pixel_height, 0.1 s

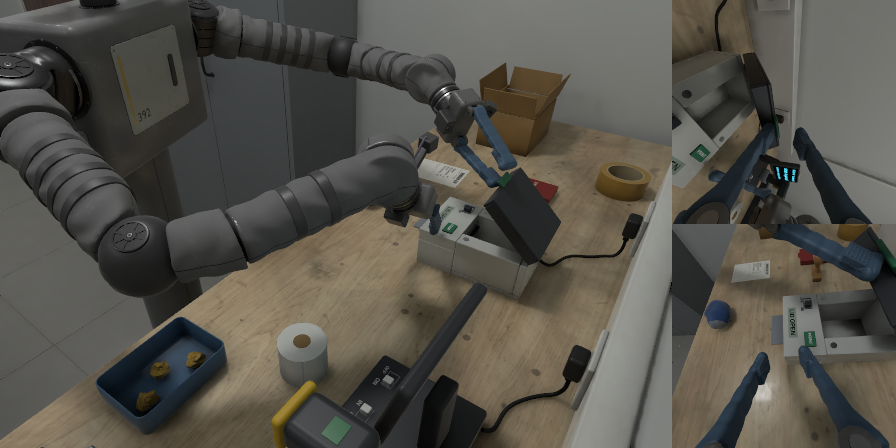R 148 503 724, 33 75 58, 87 -1 -49, 46. L 281 403 729, 39 38 -84, 16 -93 -34, 31. Camera 617, -1 58 82, 100 1 0

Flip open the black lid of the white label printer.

R395231124505510495540 L534161245495500497499
